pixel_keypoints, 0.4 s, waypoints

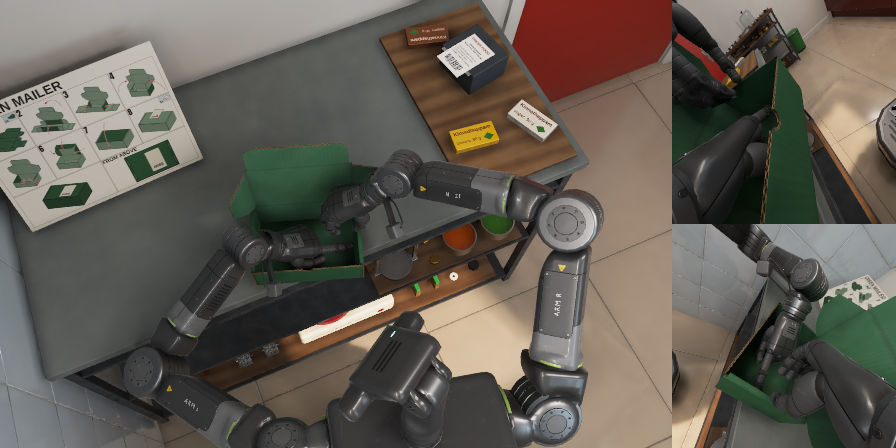R 23 7 1351, 4 40 92, -100 7 1, 25, tips 16 27 124, 21 67 125, 4 67 125, -12 68 122, -27 70 110. L -61 87 1443, 8 39 92, -91 40 -9, 1, tips 31 -77 85, 26 -146 95, 5 -40 65, -10 -38 59, -22 -37 54. Base. Camera 2191, -4 -41 -91

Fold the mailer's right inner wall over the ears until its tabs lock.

R510473511519510510502511509t500502499i500500500m501499499r500500500l500500500 L451513471453548473459544473t501494500i498498497m500500500r500500500l500499501 B500500500
